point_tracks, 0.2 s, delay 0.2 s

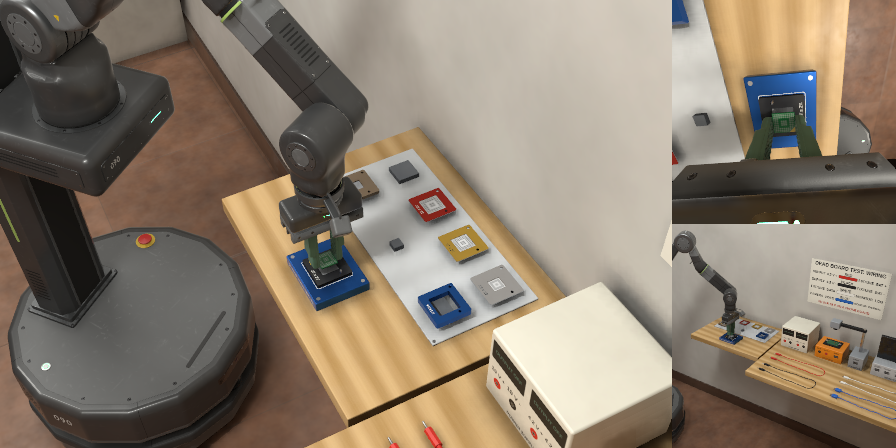R -16 46 1344, 5 69 72, -90 35 -27, 26. Camera 1054, -5 -69 -72
0: (319.1, 196.6, 1.257)
1: (338.3, 248.1, 1.350)
2: (310.3, 259.0, 1.338)

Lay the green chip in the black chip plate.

0: (320.5, 202.5, 1.266)
1: (338.3, 253.7, 1.358)
2: (312.8, 263.8, 1.347)
